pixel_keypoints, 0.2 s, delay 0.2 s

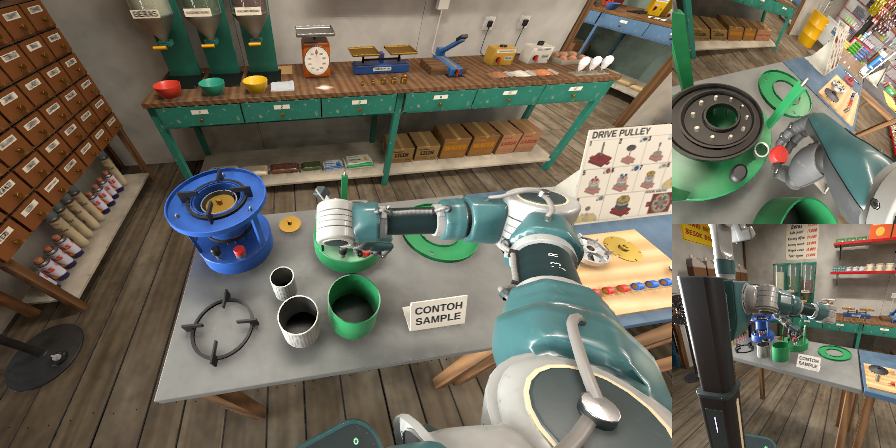R 78 67 648, -4 59 80, 89 -34 30, 20, tips 16 28 124, 24 65 126, 6 62 125, -10 43 56, -22 41 51. Base. Head -23 48. Camera 643, 0 -67 -74

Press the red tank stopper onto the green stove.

R533491538523535536531531528t502518495i498487496m500495498r500499500l501499501 B500500500
